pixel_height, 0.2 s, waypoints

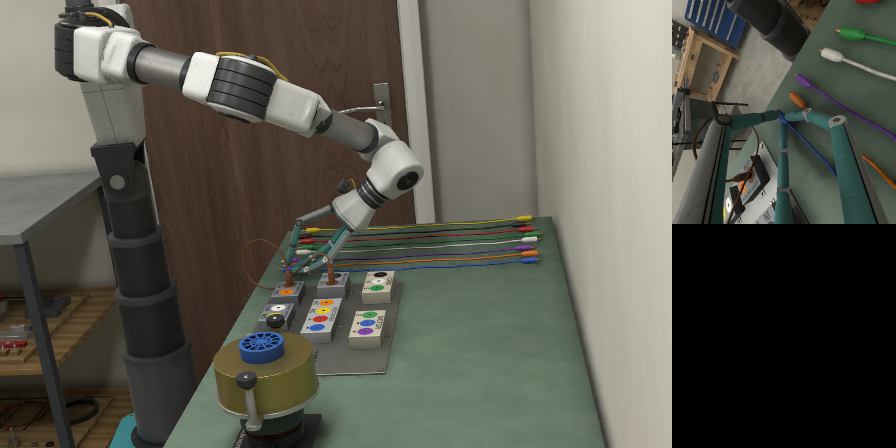R -152 645 1717, -77 64 7, 63 77 -6, 10, tips 0 -16 200, 9 4 198, -9 3 198. Base. Camera 664, -3 31 95, 99 11 0

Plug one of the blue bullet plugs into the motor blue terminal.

R294258033500500500490t500500500i490499497m510499497 B500500500
